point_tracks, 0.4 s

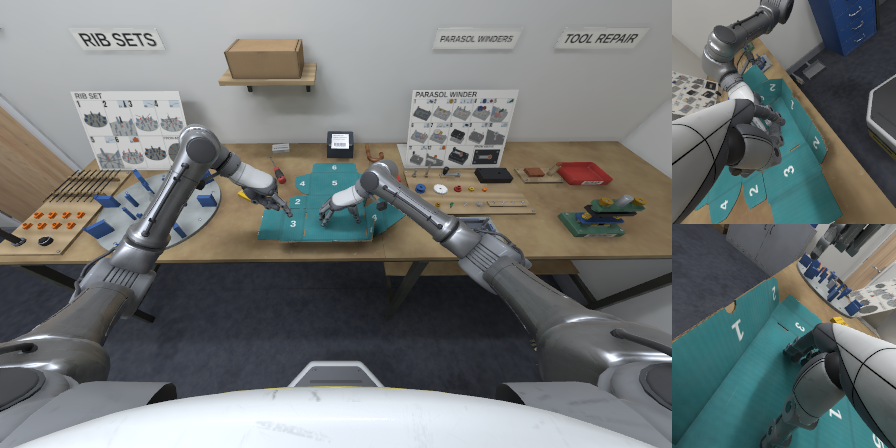R 17 -7 786, -4 61 79, -100 -2 -4, 104, tips 9 -11 133, 25 113 135, 7 112 135, -11 113 132. L -203 -40 655, -4 62 78, -100 -1 -4, 0, tips 27 -87 104, 31 -120 130, 6 -43 76, -11 -40 69. Base. Head 0 52. Camera 623, 0 -62 -78
0: (342.1, 197.0, 0.691)
1: (357.5, 221.3, 0.789)
2: (322.3, 220.7, 0.784)
3: (0.009, -0.011, 0.133)
4: (0.025, 0.113, 0.135)
5: (0.007, 0.112, 0.135)
6: (-0.011, 0.113, 0.132)
10: (255.6, 177.4, 0.561)
11: (262.1, 209.4, 0.655)
12: (269.0, 209.5, 0.655)
13: (0.027, -0.087, 0.104)
14: (0.031, -0.120, 0.130)
15: (0.006, -0.043, 0.076)
16: (-0.011, -0.040, 0.069)
base: (0.000, 0.000, 0.000)
head: (0.001, 0.900)

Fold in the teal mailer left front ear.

0: (342.0, 200.0, 0.703)
1: (356.0, 223.8, 0.799)
2: (324.4, 223.5, 0.796)
3: (0.010, -0.006, 0.134)
5: (0.004, 0.116, 0.136)
10: (252.9, 184.9, 0.557)
11: (259.8, 216.0, 0.650)
12: (266.8, 216.1, 0.651)
13: (0.027, -0.086, 0.102)
14: (0.031, -0.119, 0.131)
15: (0.005, -0.043, 0.072)
16: (-0.011, -0.041, 0.063)
